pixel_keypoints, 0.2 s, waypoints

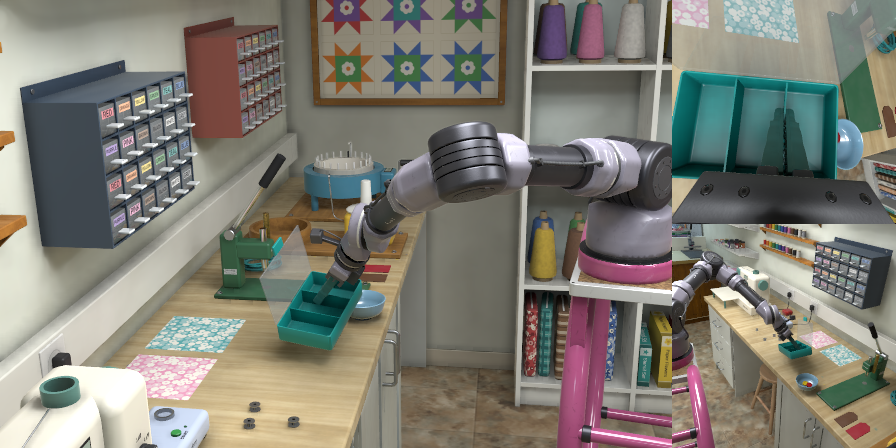R -34 158 1832, -42 62 66, 36 -56 75, 1. Camera 801, -3 -96 -29

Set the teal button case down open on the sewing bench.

R506578503479635497481630495
